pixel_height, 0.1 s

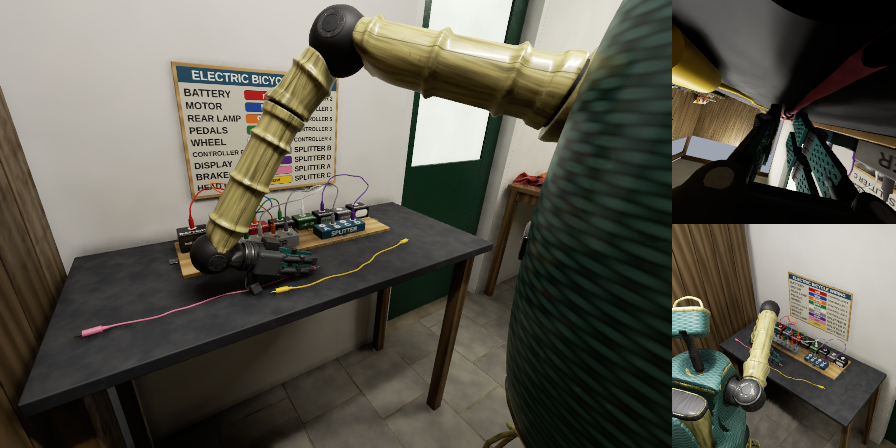R -66 378 672, 79 35 51, -55 1 84, 19. Base. Camera 408, 1 37 93, 100 -3 0

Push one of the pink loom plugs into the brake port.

R305262029500500500481
